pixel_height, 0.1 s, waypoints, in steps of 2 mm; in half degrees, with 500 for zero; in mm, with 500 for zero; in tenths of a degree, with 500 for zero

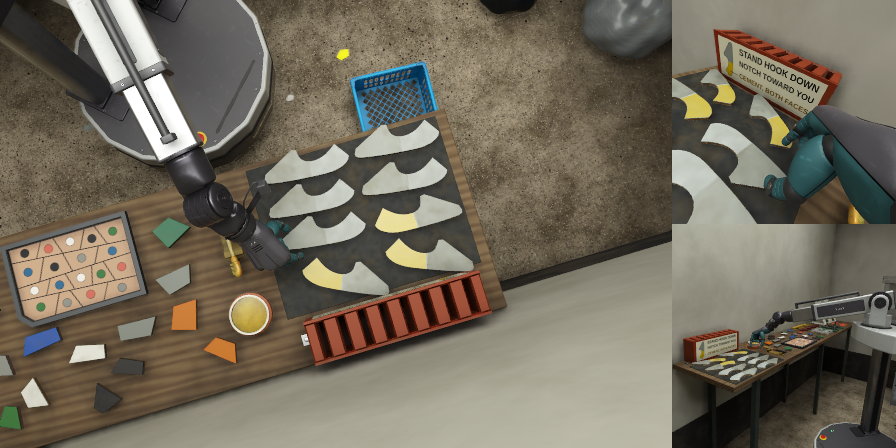R -94 1278 76, 35 92 18, 48 -1 -88, 27, tips 15 16 122, 15 79 123, 6 36 87, -9 31 78, -18 32 70. Base. Camera 2144, 0 100 9, 100 0 0

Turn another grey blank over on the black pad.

R291242433500500499499t500500500i500500500m500500500r500500499l500500501 B547495500
